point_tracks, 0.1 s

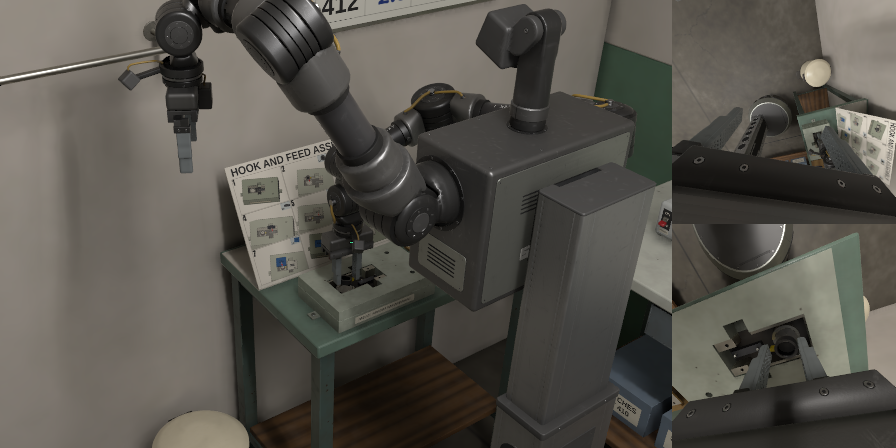R 24 120 1939, -1 86 51, -88 23 -41, 38. L -247 -125 1405, -2 86 51, -9 -51 85, 110. Base. Camera 1169, 2 -86 -52
0: (346.7, 230.7, 1.878)
1: (356.4, 271.8, 1.951)
2: (334.5, 278.2, 1.928)
10: (181.7, 80.6, 1.344)
11: (189.6, 132.1, 1.461)
12: (185.0, 166.0, 1.350)
base: (0.000, 0.000, 0.000)

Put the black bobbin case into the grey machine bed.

0: (346.6, 233.6, 1.882)
1: (355.8, 274.7, 1.955)
2: (334.8, 280.8, 1.932)
